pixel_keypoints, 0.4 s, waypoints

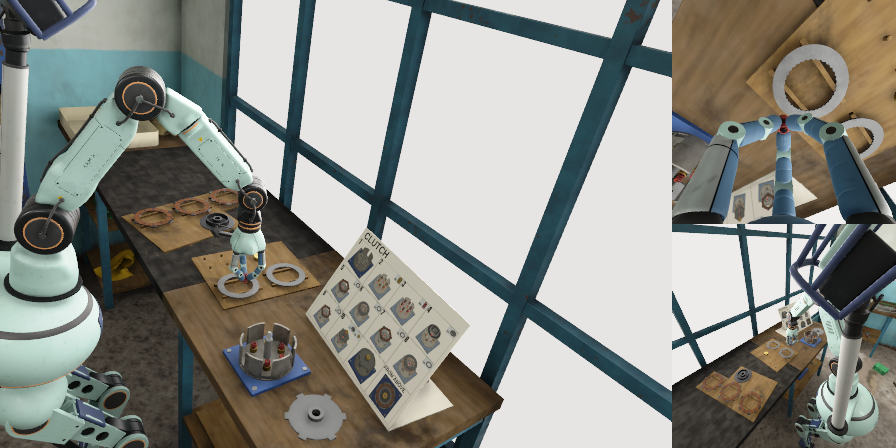R -251 139 1416, -16 86 48, 62 -30 73, 8, tips 0 -12 146, 10 5 146, -11 6 146. Base. Camera 922, 15 -87 -48

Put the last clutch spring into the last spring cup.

R418556401411617406418614402t500505498i494497497m508495496 B500500500
